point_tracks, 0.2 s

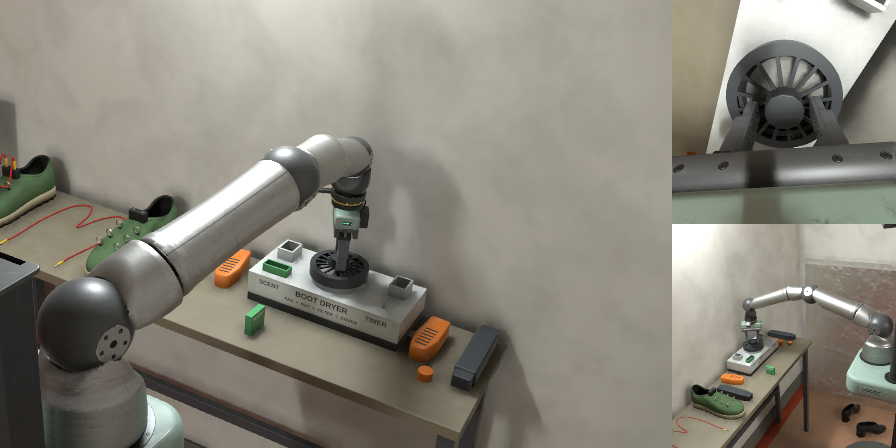R 10 67 1715, -10 88 46, -3 -47 88, 51. Base. Camera 975, 10 -88 -46
0: (346.2, 203.4, 1.660)
1: (340.4, 264.8, 1.684)
2: (339.2, 247.4, 1.747)
base: (0.000, 0.000, 0.000)

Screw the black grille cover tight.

0: (346.4, 203.5, 1.660)
1: (341.3, 265.0, 1.684)
2: (338.8, 247.5, 1.747)
